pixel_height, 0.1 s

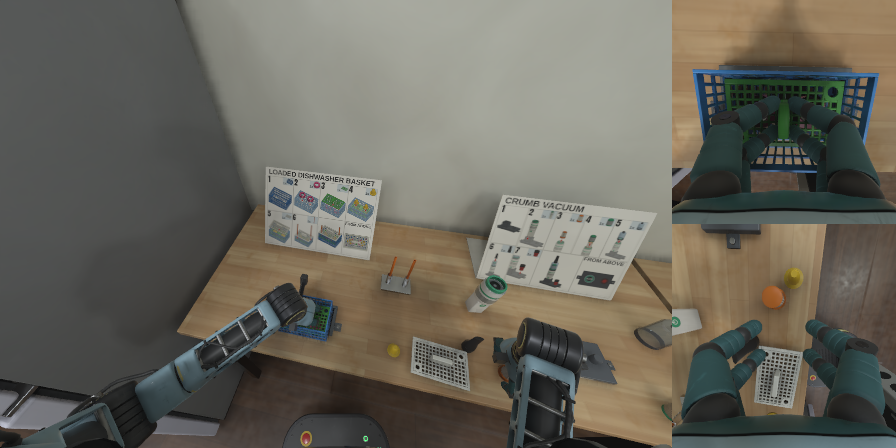R 404 624 119, 27 96 2, -14 6 -99, 44, tips 19 -30 131, 19 30 131, -19 30 131, -19 -30 131. L -93 687 274, 5 96 29, 98 1 -19, 6, tips 18 11 130, 19 -11 130, -19 -12 130, -19 11 130. Base. Head 0 47. Camera 926, 0 73 68, 100 0 0

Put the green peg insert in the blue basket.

R531376304496515497499t500500500i500500500m500500500r500500500 L304313239500500500494t500501500i500499500m500499500r500502500 B500500500 E501500
